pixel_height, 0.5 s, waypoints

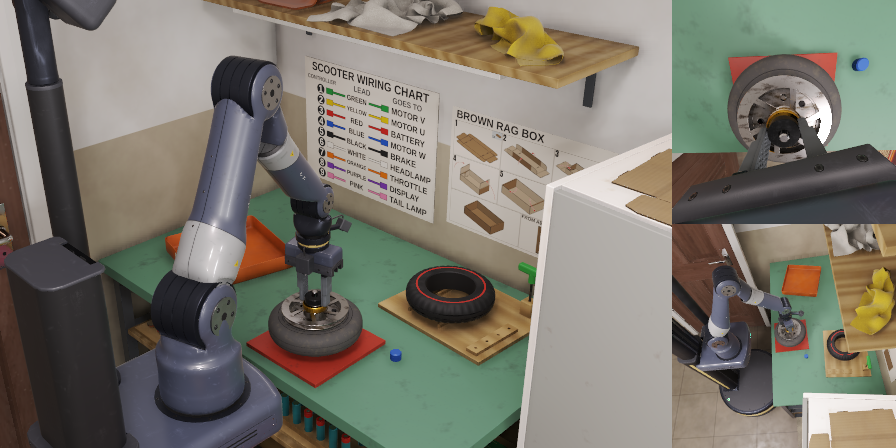R -53 936 1507, 0 100 1, 87 0 -50, 41. Base. Camera 1060, 0 45 89, 100 1 0

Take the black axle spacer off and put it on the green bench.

R314295124500500500489 B500500500
